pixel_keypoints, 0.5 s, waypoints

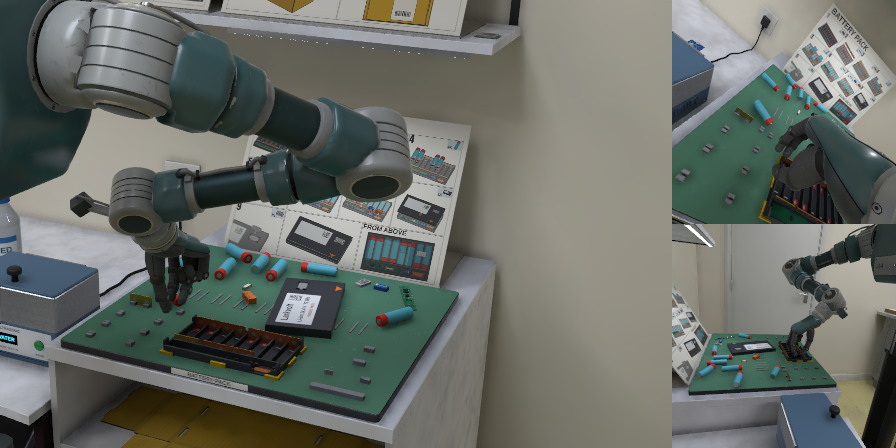R -247 112 1439, -3 92 38, 35 -35 87, 17, tips 15 31 125, 24 63 126, 6 63 126, -10 40 66, -22 39 59. Base. Camera 677, 4 -94 -34

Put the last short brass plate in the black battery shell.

R307472556304585553314574550t500500500i500500500m500500500r500500499l500500499 B500500500
